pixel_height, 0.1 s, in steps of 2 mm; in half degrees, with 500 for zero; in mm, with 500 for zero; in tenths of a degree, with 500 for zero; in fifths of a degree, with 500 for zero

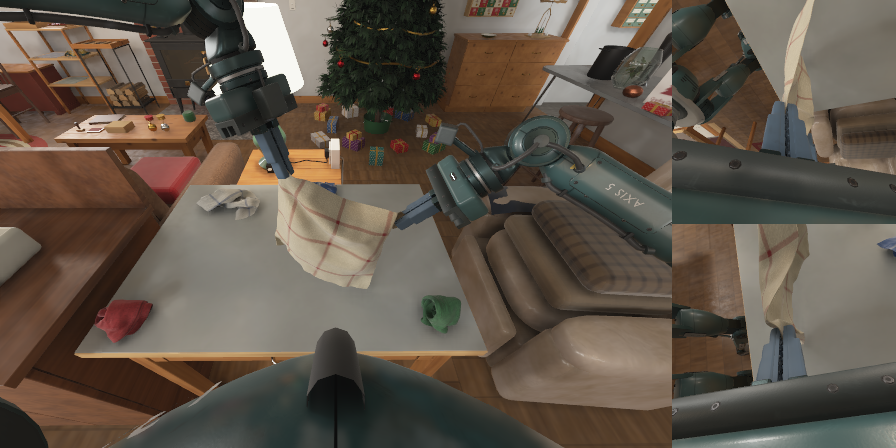R 118 305 313, -70 71 2, 2 0 100, 2. L -83 215 337, 30 94 -19, 54 0 84, 2. Base. Head 0 45. Camera 1320, 0 71 71, 100 0 0

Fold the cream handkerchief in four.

R409216513500499486501 L281174550497486495501 B500500500
